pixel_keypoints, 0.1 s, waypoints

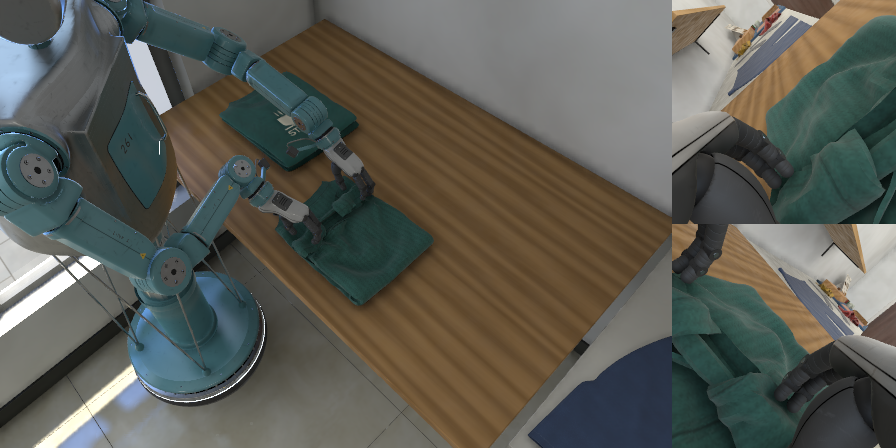R -77 23 1279, 25 65 72, 86 20 -47, 51, tips 15 14 125, 21 80 125, 4 79 125. L 45 -86 1352, 19 66 73, -78 -35 52, 50, tips 15 -14 124, 21 -79 125, 4 -79 125. Base. Camera 1888, -6 -59 -80

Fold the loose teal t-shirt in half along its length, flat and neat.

R452461501454506503480516501t500499500i500500500m500500500 L507394501504440502527455500t500500500i500500500m500499499 B500500500
